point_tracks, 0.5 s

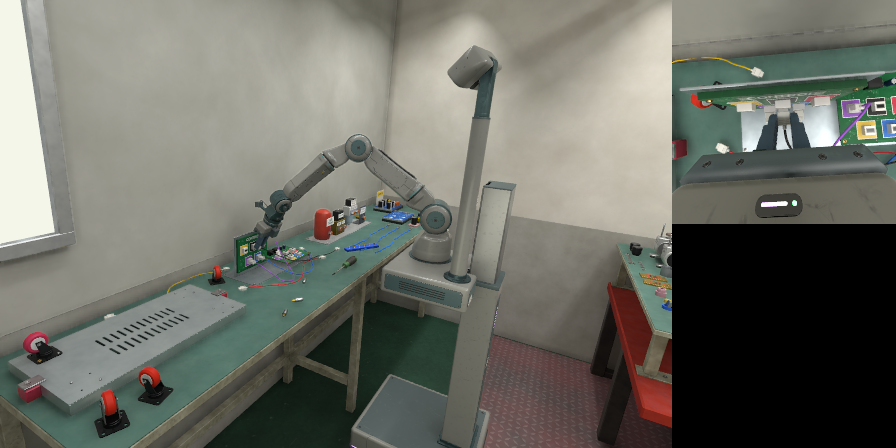R -310 85 1592, -45 76 46, 49 -22 84, 18. Base. Camera 658, 6 -96 -28
0: (269.6, 221.4, 1.537)
1: (255.4, 245.2, 1.576)
2: (261.5, 242.8, 1.608)
base: (0.000, 0.000, 0.000)

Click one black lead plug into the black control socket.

0: (266.2, 220.5, 1.546)
1: (253.4, 243.5, 1.593)
2: (256.6, 242.3, 1.610)
base: (0.000, 0.000, 0.001)
